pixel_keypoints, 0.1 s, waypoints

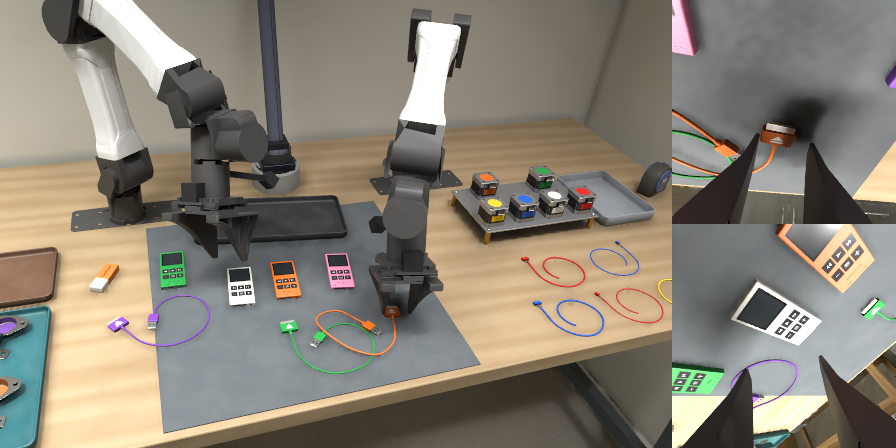R -169 45 926, -1 100 10, 88 5 -46, 56. L 95 130 918, -2 98 21, 99 0 12, 40. Camera 642, 6 -82 -57

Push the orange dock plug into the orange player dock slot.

R393428500375538500413544499 L562513501577622502540623502
